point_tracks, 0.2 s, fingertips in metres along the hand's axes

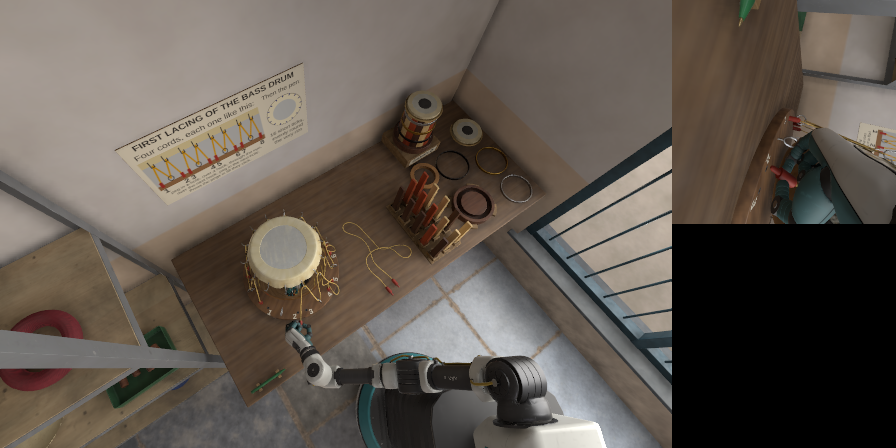R -132 367 1304, 16 -55 82, -98 -21 5, 2, tips 18 34 106, 18 57 108, 6 45 63, -10 43 56, -22 41 51. Base. Camera 1405, 3 -38 -92
0: (291.6, 347.7, 1.206)
1: (302.8, 321.3, 1.303)
2: (297.2, 320.0, 1.305)
3 thumb: (0.018, 0.034, 0.106)
4 index: (0.018, 0.057, 0.108)
5 middle: (0.006, 0.045, 0.063)
6 ring: (-0.010, 0.043, 0.056)
7 little: (-0.022, 0.041, 0.051)
base: (0.000, 0.000, 0.000)

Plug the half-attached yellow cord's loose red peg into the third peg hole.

0: (294.5, 338.7, 1.223)
1: (305.3, 312.8, 1.319)
2: (300.2, 311.6, 1.320)
3 thumb: (0.018, 0.041, 0.102)
4 index: (0.020, 0.047, 0.102)
5 middle: (0.006, 0.045, 0.062)
6 ring: (-0.011, 0.042, 0.056)
7 little: (-0.021, 0.041, 0.051)
